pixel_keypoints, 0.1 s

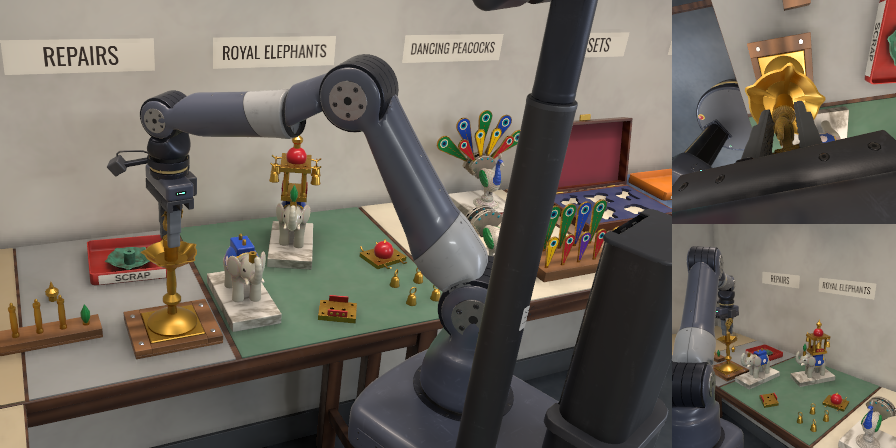R -295 21 1254, -9 89 44, -53 -42 74, 27. Base. Camera 807, 8 -89 -45

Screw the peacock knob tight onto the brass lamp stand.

R333424500333525500336510500 B500500500
